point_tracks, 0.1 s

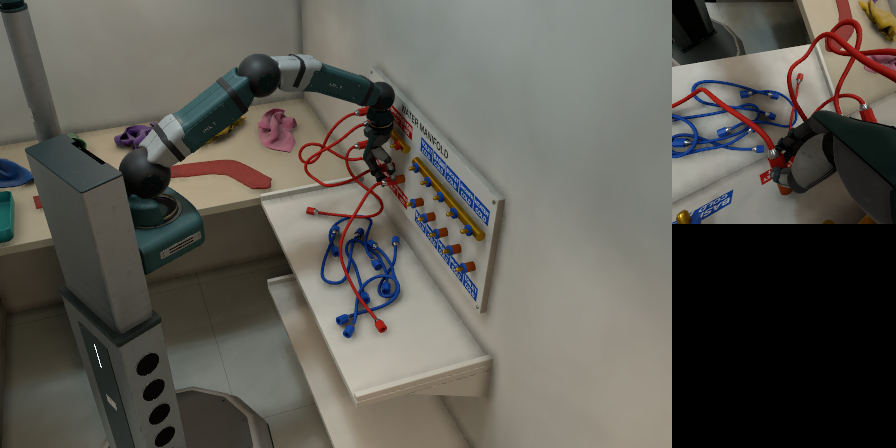R 142 -125 1920, 48 86 15, -54 16 83, 17, tips 11 32 123, 24 65 129, 5 62 128. Base. Camera 2046, 0 -81 -59
0: (366.1, 138.9, 1.902)
1: (390.8, 176.0, 1.904)
2: (382.8, 178.8, 1.935)
3: (0.011, 0.032, 0.123)
4: (0.024, 0.065, 0.129)
5: (0.005, 0.062, 0.128)
base: (0.000, 0.000, 0.000)

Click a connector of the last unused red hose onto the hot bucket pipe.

0: (368.3, 138.5, 1.902)
1: (391.7, 176.0, 1.912)
2: (386.9, 177.7, 1.929)
3: (0.023, 0.050, 0.118)
4: (0.021, 0.047, 0.123)
5: (0.005, 0.043, 0.120)
